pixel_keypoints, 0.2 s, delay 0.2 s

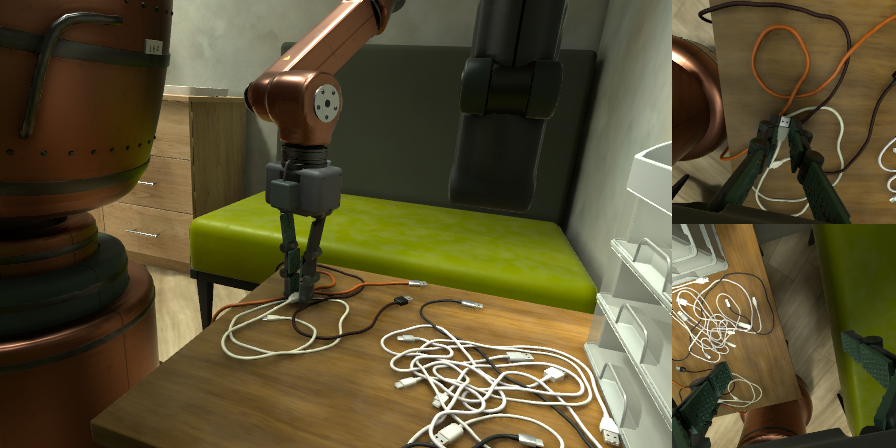R 75 -25 211, -6 95 29, -32 26 -91, 138. L -55 92 635, -6 95 30, 83 21 -52, 15. Camera 305, 6 -95 -29

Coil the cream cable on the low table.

R696083500 L466475500476597494450583506
